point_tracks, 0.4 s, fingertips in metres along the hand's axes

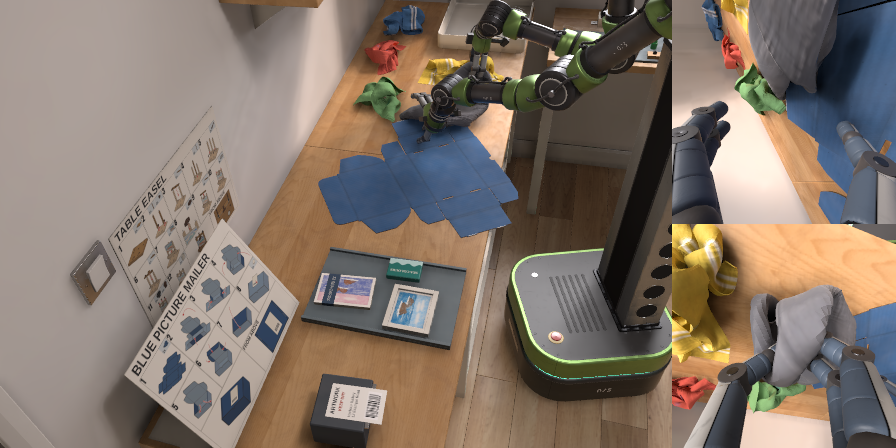R 437 -485 2004, -7 69 72, 5 72 -69, 3, tips 0 -1 144, 12 21 145, -12 16 149. L 257 -328 1944, -26 -15 95, 8 98 18, 120, tips 0 69 145, 12 -68 146, -12 -68 146. Base. Camera 1221, -10 -71 -70
0: (480.7, 36.9, 1.918)
1: (471.0, 68.9, 2.012)
2: (472.5, 72.9, 1.996)
3 thumb: (0.000, -0.001, 0.144)
4 index: (0.012, 0.021, 0.145)
5 middle: (-0.012, 0.016, 0.149)
10: (433.7, 116.8, 1.830)
11: (419.1, 139.9, 1.956)
12: (416.5, 94.2, 1.932)
13 thumb: (0.000, 0.069, 0.145)
14 index: (0.012, -0.068, 0.146)
15 middle: (-0.012, -0.068, 0.146)
base: (0.000, 0.000, 0.000)

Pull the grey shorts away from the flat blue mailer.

0: (478.4, 58.5, 1.957)
1: (470.2, 89.4, 2.049)
2: (471.3, 92.9, 2.035)
3 thumb: (0.000, 0.015, 0.135)
4 index: (0.012, 0.012, 0.143)
5 middle: (-0.012, -0.008, 0.139)
10: (434.4, 118.6, 1.832)
11: (420.2, 142.5, 1.959)
12: (417.2, 94.9, 1.933)
13 thumb: (0.000, 0.078, 0.142)
